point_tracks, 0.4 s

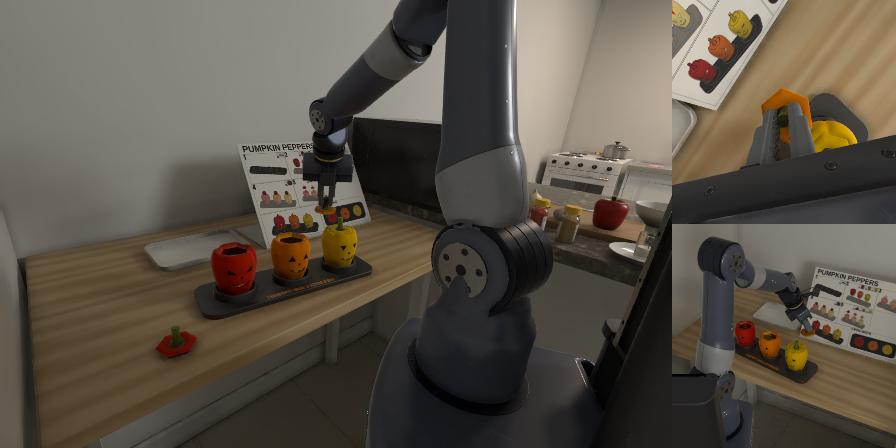R -25 -59 813, -7 71 70, 100 3 7, 12. Base. Camera 1237, 5 -94 -33
0: (327.3, 157.5, 0.729)
1: (318.1, 198.7, 0.812)
2: (331.2, 199.1, 0.814)
base: (0.000, 0.000, 0.000)

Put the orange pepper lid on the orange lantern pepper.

0: (304.7, 160.9, 0.645)
1: (296.0, 206.7, 0.726)
2: (308.9, 206.9, 0.730)
